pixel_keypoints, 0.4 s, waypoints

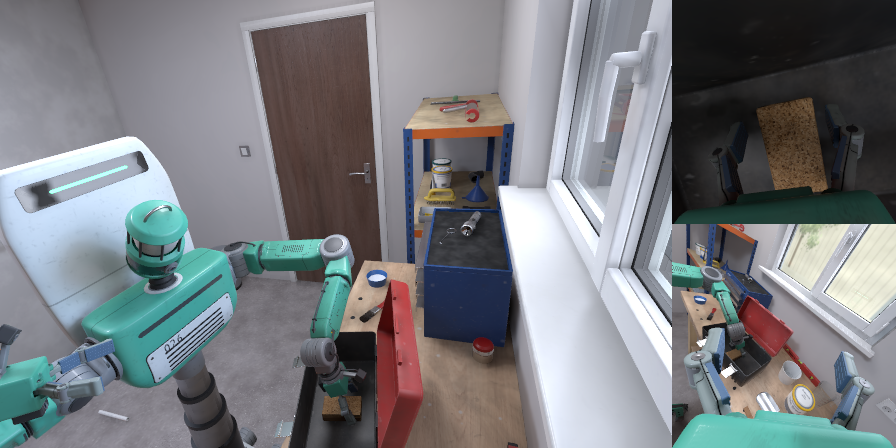R -359 219 578, 90 -17 41, 43 11 -90, 116. L 48 519 1050, 44 82 36, -9 44 -89, 90. Base. Camera 950, -11 -90 -43

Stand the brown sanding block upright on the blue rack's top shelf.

R179745500 L498728502516786519517755485 B500500500
